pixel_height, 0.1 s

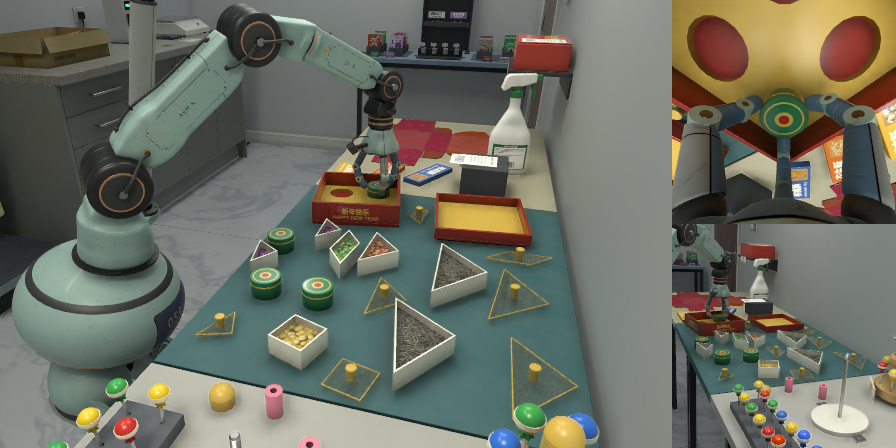R 107 492 1224, 0 100 0, -15 0 99, 56, tips 0 -36 146, 31 17 146, -31 18 146. Base. Camera 537, 0 44 90, 100 0 0

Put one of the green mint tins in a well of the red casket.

R378179057500500500501t500500500i500500500m500500500
